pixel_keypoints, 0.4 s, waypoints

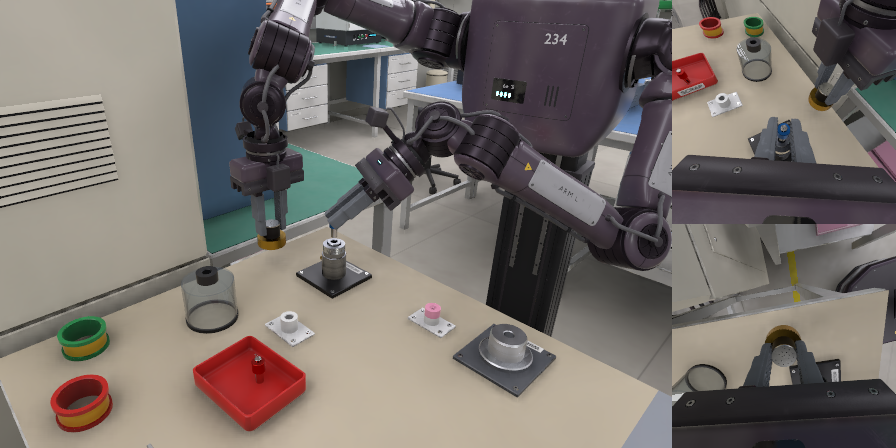R -110 1 828, 0 90 44, 79 -27 55, 28. L -1 -11 764, -77 63 13, -20 -43 88, 15. Base. Camera 437, 1 -90 -44

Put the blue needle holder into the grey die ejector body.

R430397500425502504443494496 L558419502497487494500496511 B500499500
